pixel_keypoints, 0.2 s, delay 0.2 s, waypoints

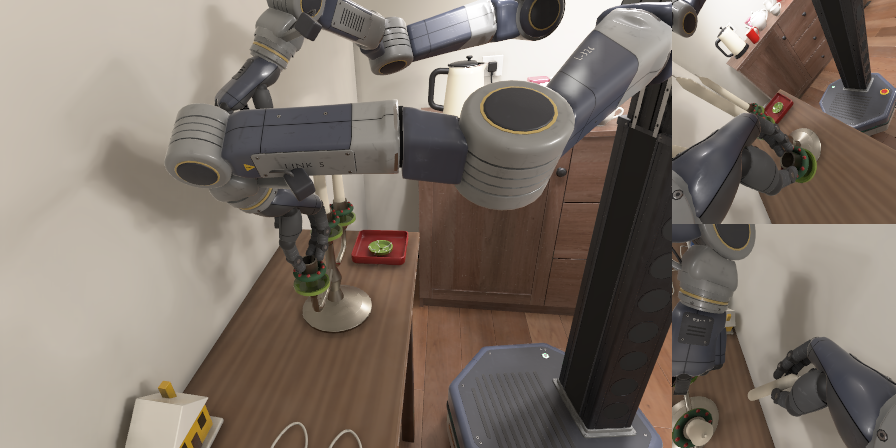R -132 -117 632, 11 87 48, -89 30 -35, 11, tips 15 32 125, 24 58 125, 6 58 126, -10 41 61, -21 40 55. L -43 50 586, 10 87 49, -55 46 -70, 21, tips 16 -29 124, 23 -65 125, 6 -65 125, -10 -41 57, -22 -42 51. Base. Camera 1288, -11 -87 -48

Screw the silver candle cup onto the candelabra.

R400272501423388498411391504t500504499i500499499m500497499r500499501l501500501 L458437504464557503476538500t500500500i500500500r500500500l500500500 B500500500
